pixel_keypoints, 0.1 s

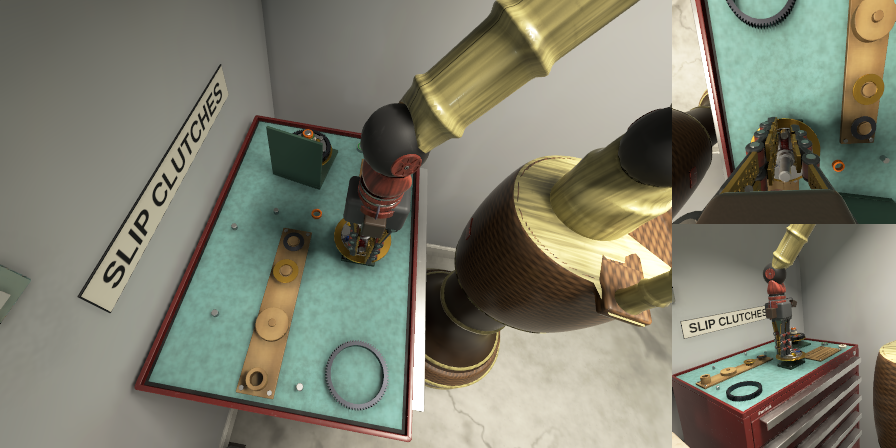R 50 47 602, -7 52 85, -98 -17 3, 18. Camera 609, 8 -51 -85

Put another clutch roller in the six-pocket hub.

R537481489537537490514530490
